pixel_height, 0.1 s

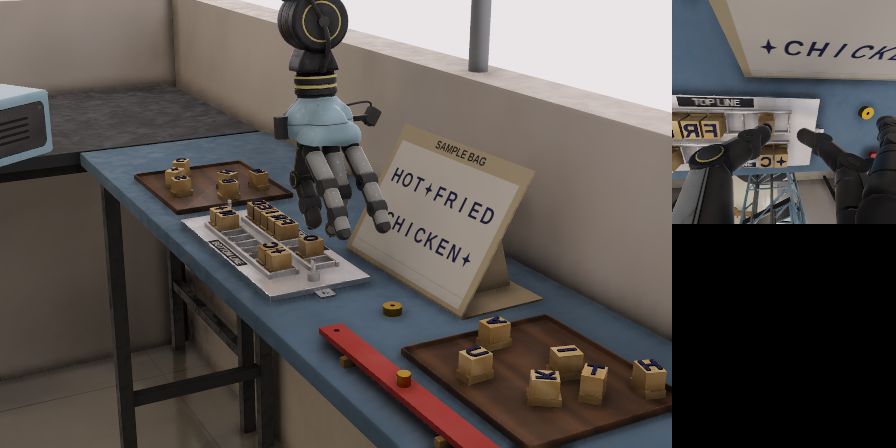R -18 454 1344, 5 99 -10, 47 -11 -88, 34, tips 0 -30 176, 30 119 161, 0 28 178, -30 119 161. Camera 535, 0 33 95, 100 0 0

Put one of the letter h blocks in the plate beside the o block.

R352219092500500500503t500498500i500505496m500501500r500505496
